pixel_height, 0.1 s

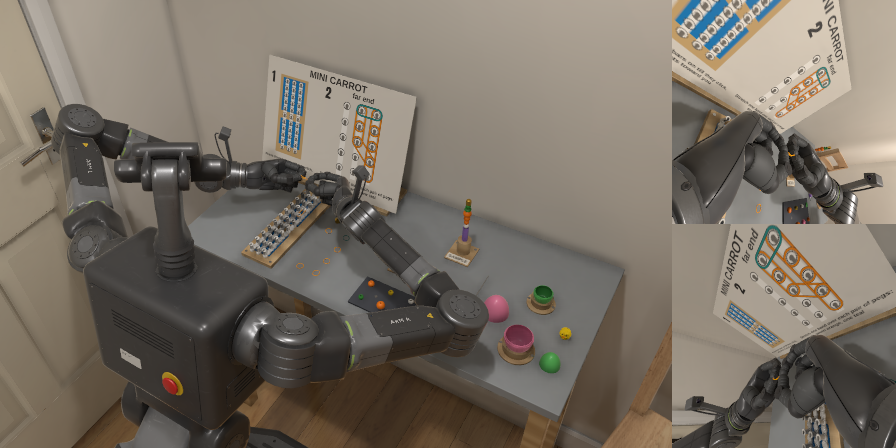R -120 986 1201, -89 2 45, 43 34 84, 0, tips 18 41 106, 21 51 109, 7 45 63, -10 43 56, -22 42 51. L -132 986 1208, 84 -4 -54, -52 -34 -78, 0, tips 17 -41 107, 19 -51 108, 6 -45 63, -10 -43 56, -22 -42 51. Base. Camera 1132, -4 69 73, 100 5 0

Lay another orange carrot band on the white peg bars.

R308180142500499496500t500506497i501493495m500500500r500500500l500500500 L302178142506504502500t501494496i501506496m500500500r500500500l500500500
